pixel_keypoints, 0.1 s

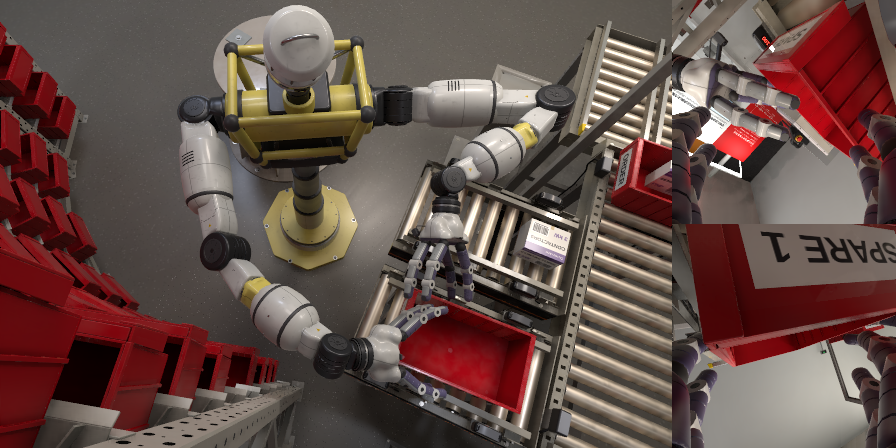R 287 369 1156, 88 10 47, 5 -99 12, 202, tips 30 -117 235, 29 117 235, -29 117 235, -29 -117 235. L 309 205 1166, -10 99 -10, 72 14 68, 202, tips 30 117 235, 29 -117 235, -29 -117 234, -29 115 235. Camera 2365, 3 -36 -93

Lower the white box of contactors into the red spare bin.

R563688480595742482598629482t500501500i500500500m500500500r500500500 L609538484624599481586598492t500487500i500512499m500513500r500489499
